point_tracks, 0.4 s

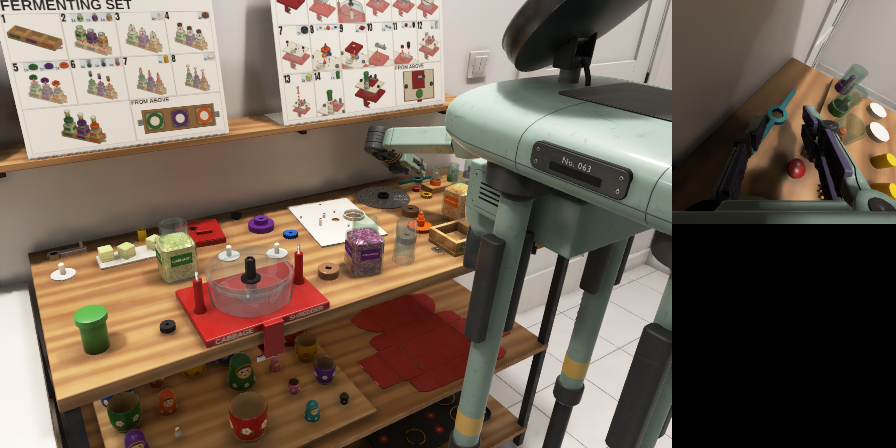R 244 -171 1684, 52 25 82, 84 2 -54, 46. Base. Camera 632, 3 -90 -44
0: (396.2, 155.7, 1.586)
1: (402.8, 169.2, 1.702)
2: (422.0, 168.6, 1.666)
base: (0.000, 0.000, 0.000)

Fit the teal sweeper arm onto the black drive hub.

0: (397.4, 153.6, 1.612)
1: (404.2, 167.7, 1.728)
2: (422.8, 168.6, 1.690)
